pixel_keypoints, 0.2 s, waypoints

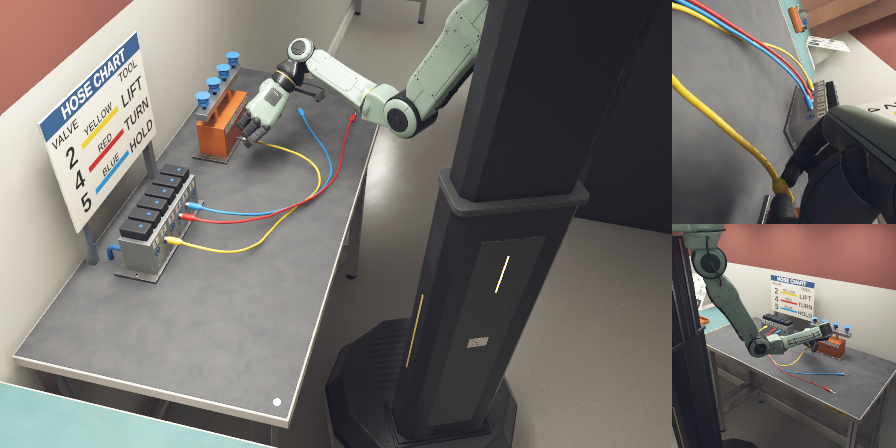R -228 -214 1543, -59 58 56, -21 56 -80, 2, tips 24 40 129, 24 69 131, 8 54 74, -13 53 67. Base. Camera 976, 5 -72 -69

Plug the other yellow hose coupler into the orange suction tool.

R434327500411373498409377502t502511494i502490494m500501499r500500500 B500500500
